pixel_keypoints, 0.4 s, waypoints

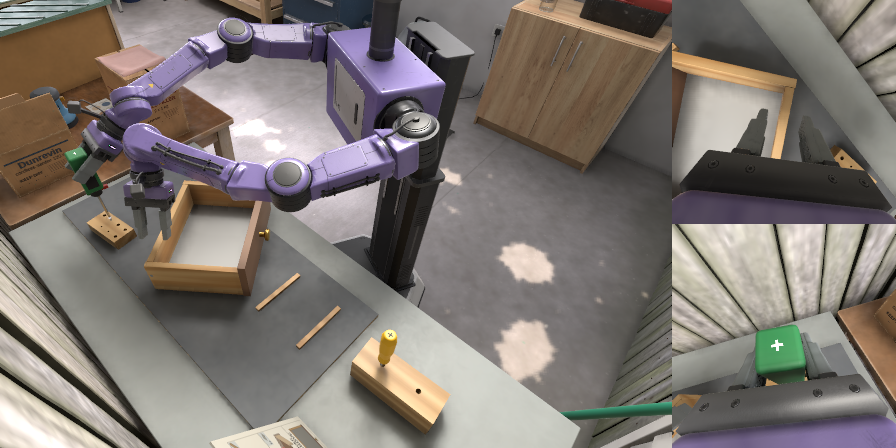R -623 -126 957, -65 76 5, -64 -58 50, 46. L -429 21 941, -6 92 38, -100 -5 -2, 45. Base. Camera 1624, 4 -67 -74

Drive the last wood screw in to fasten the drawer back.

R273364501246430504239412498 L313439500305511500333513500 B500500500
